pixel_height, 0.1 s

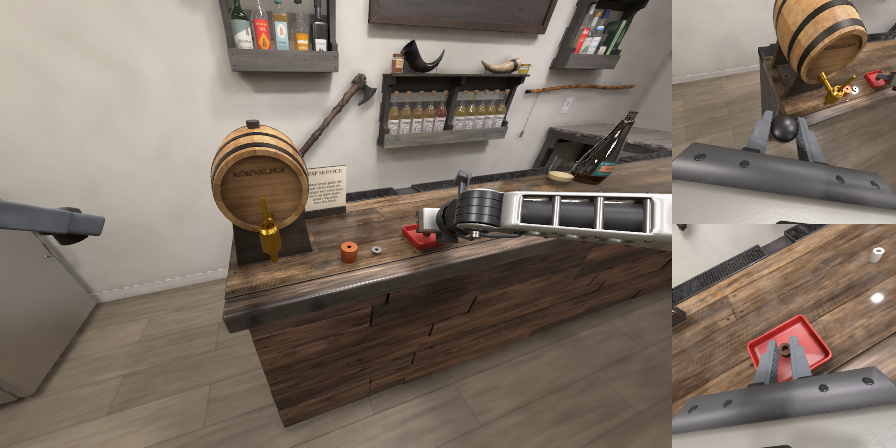R 233 312 467, 3 65 76, 100 0 -5, 17. L -274 124 195, 17 66 74, 97 1 -23, 32. Base. Head -17 33. Camera 350, 0 54 84, 100 0 0

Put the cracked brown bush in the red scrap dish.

R427229031500500500483 L070221226500500500490
